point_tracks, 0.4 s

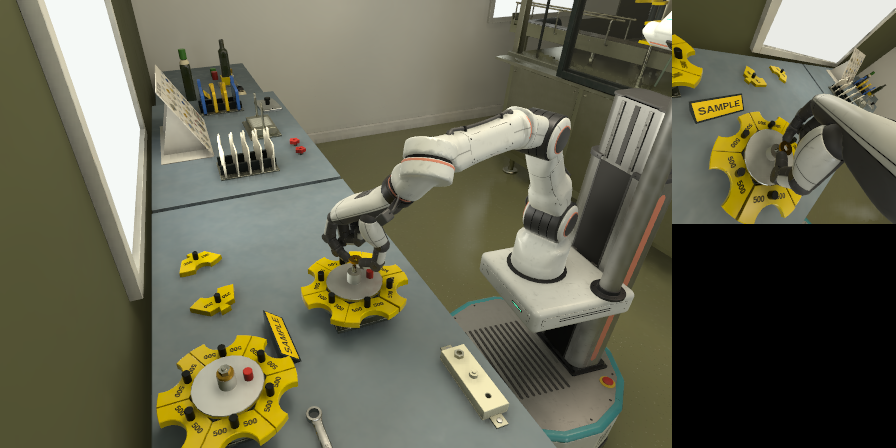R 39 83 928, 3 84 54, -81 -30 50, 11, tips 25 43 154, 25 86 156, 9 64 89, -14 60 80, -31 59 72. Camera 700, -3 -84 -55
0: (353.5, 214.0, 0.863)
1: (360.0, 265.5, 0.920)
2: (347.7, 260.4, 0.936)
3: (0.025, 0.043, 0.154)
4: (0.025, 0.086, 0.156)
5: (0.009, 0.064, 0.089)
6: (-0.014, 0.060, 0.080)
7: (-0.031, 0.059, 0.072)

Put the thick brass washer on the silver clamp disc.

0: (353.1, 216.6, 0.864)
1: (357.4, 266.9, 0.924)
2: (349.4, 263.6, 0.934)
3: (0.025, 0.049, 0.152)
4: (0.026, 0.080, 0.154)
5: (0.009, 0.064, 0.090)
7: (-0.030, 0.059, 0.073)
